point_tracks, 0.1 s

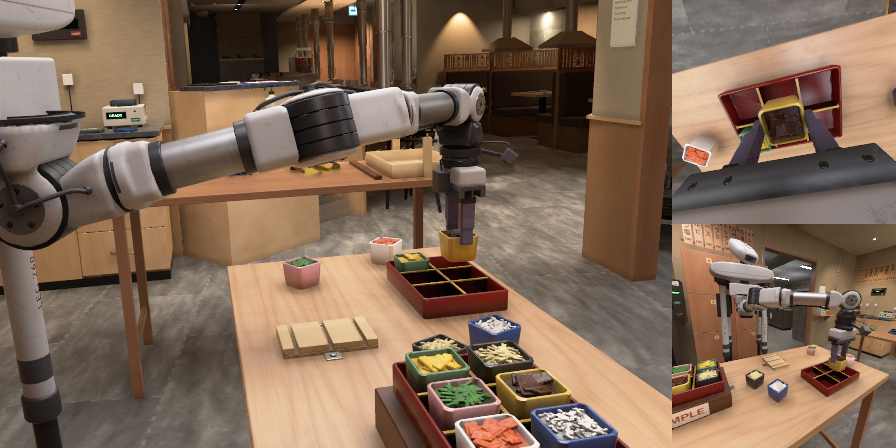R 216 16 1146, 3 97 24, 20 23 -95, 56. Base. Camera 405, -3 -97 -24
0: (459.2, 164.2, 1.118)
1: (450.2, 227.1, 1.182)
2: (466.5, 237.4, 1.110)
base: (0.000, 0.000, 0.000)

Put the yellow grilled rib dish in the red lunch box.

0: (461.3, 164.2, 1.122)
1: (452.9, 227.0, 1.185)
2: (468.8, 236.8, 1.117)
